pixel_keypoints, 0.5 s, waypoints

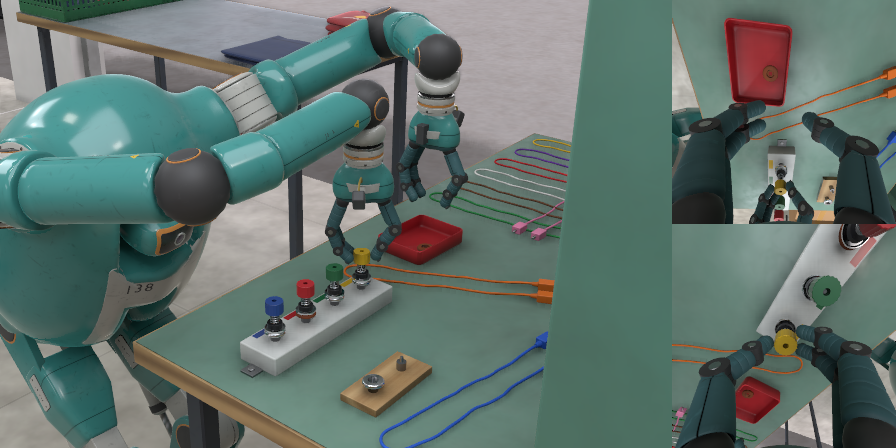R 41 42 1344, 1 91 43, -100 -2 6, 24, tips 0 -20 145, 12 21 146, -12 20 146. L 160 -49 1465, 0 91 42, 76 27 -59, 40, tips 0 29 145, 12 -28 146, -12 -28 146. Base. Camera 704, 0 -91 -42

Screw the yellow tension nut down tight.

R526430500533537502518538498t500507498i500496500m500495499 L597354500609462499578448501t500500500i500501500m500501500 B499500500
